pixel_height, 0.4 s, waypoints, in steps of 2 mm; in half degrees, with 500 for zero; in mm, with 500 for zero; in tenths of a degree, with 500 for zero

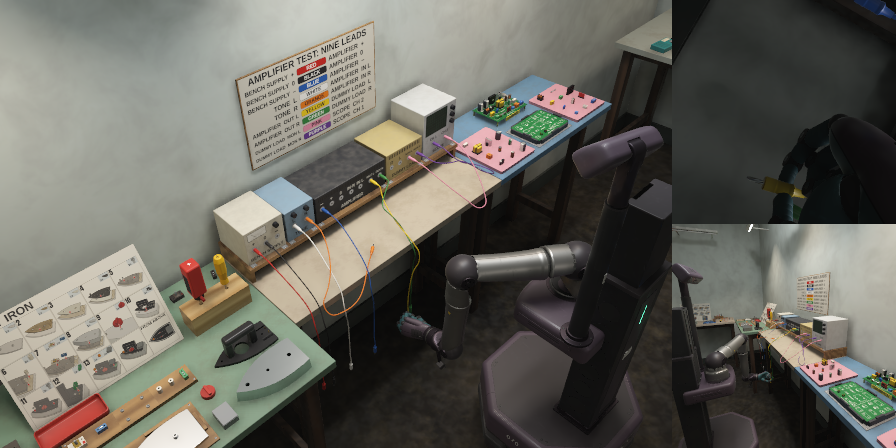R 158 1668 1413, -2 24 97, -100 1 -2, 0, tips 17 35 106, 20 55 108, 6 44 67, -9 40 59, -21 39 54. Base. Camera 2113, -4 65 76, 100 6 0

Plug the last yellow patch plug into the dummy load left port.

R410317223494503503500t502506498i501492495m500501496r500500499l500501498 B500500500
